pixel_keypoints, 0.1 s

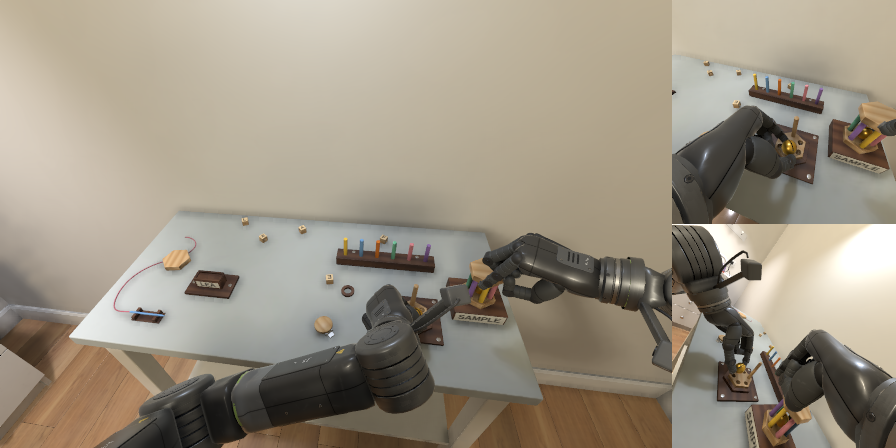R 238 94 479, -47 42 77, -69 -72 -3, 0, tips 21 44 80, 17 46 124, 6 44 74, -9 33 67, -22 38 60. L 138 164 542, 57 40 71, 46 56 -69, 11, tips 15 -29 124, 15 -65 126, 6 -43 69, -10 -41 61, -21 -40 56. Base. Head 8 31. Camera 525, -2 -77 -64

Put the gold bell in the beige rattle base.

R727550500651593500643580500t500500500i500500500m500500501r499500500l500500500 L544618521578646525571633511t500495499i500505499m500500500r500500500l499500501 B500500500
